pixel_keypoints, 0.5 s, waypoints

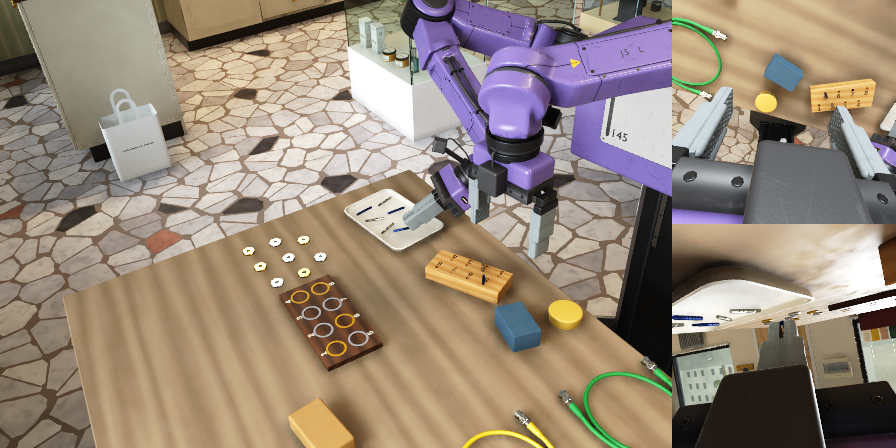R 145 -7 1229, -76 58 29, 11 55 -82, 2. L 234 6 874, 10 80 59, -57 -43 70, 94. Camera 778, -10 -80 -59

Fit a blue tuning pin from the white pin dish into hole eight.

R607410429583491451583498454 L675391500
